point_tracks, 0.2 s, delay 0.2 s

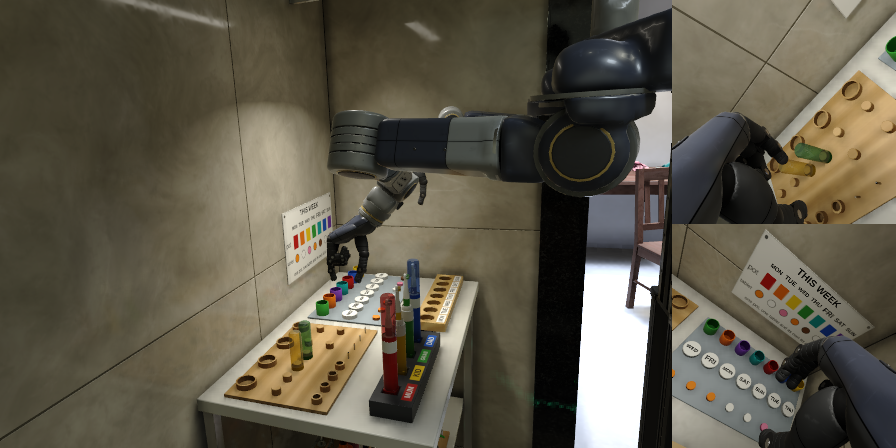R 199 -66 1300, 6 97 22, -93 -3 37, 50, tips 15 15 124, 23 79 125, 7 79 125, -10 40 66, -21 39 60. L 22 114 1048, -4 100 -1, 93 3 -37, 25, tips 15 -19 125, 15 -75 126, 7 -43 74, -10 -41 66, -22 -40 58. Base. Camera 545, -6 -97 -23
0: (406.5, 154.9, 1.273)
1: (420.3, 199.1, 1.287)
2: (395.3, 198.9, 1.313)
3: (0.015, 0.015, 0.124)
4: (0.023, 0.079, 0.125)
5: (0.007, 0.079, 0.125)
6: (-0.010, 0.040, 0.066)
7: (-0.021, 0.039, 0.060)
10: (346.8, 220.3, 1.048)
11: (354.6, 275.4, 1.039)
12: (335.3, 273.9, 1.056)
13: (0.015, -0.019, 0.125)
14: (0.015, -0.075, 0.126)
15: (0.007, -0.043, 0.074)
16: (-0.010, -0.041, 0.066)
17: (-0.022, -0.040, 0.058)
base: (0.000, 0.000, 0.000)

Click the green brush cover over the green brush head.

0: (406.4, 154.9, 1.274)
1: (420.4, 199.0, 1.287)
2: (395.3, 198.8, 1.313)
3: (0.015, 0.014, 0.124)
6: (-0.010, 0.040, 0.065)
7: (-0.022, 0.040, 0.059)
10: (312.0, 250.3, 1.062)
11: (319.3, 304.9, 1.053)
12: (301.0, 303.0, 1.070)
17: (-0.021, -0.039, 0.060)
